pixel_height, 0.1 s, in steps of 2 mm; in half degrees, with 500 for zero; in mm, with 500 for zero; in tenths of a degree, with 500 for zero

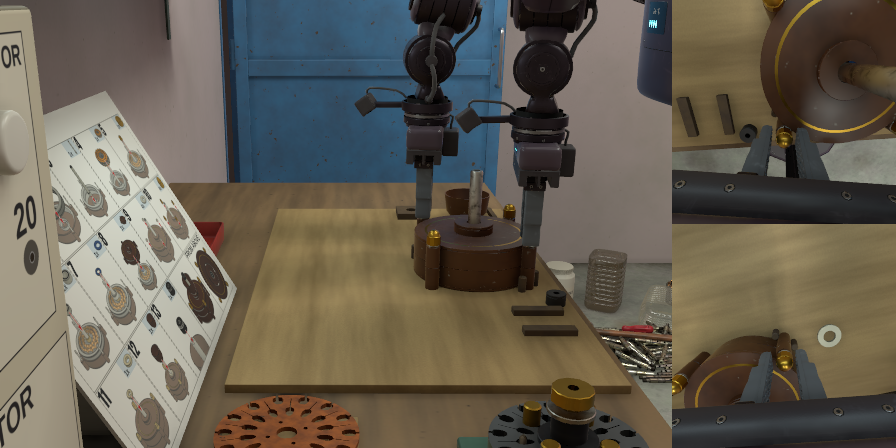R 125 287 1018, 0 100 1, 17 -1 99, 24. L 247 287 893, 0 100 0, 17 0 99, 24. Base. Camera 1214, 0 29 96, 100 0 0

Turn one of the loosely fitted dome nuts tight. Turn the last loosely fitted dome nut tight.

R423205463499450500500 L529232463500450500500 B500500500
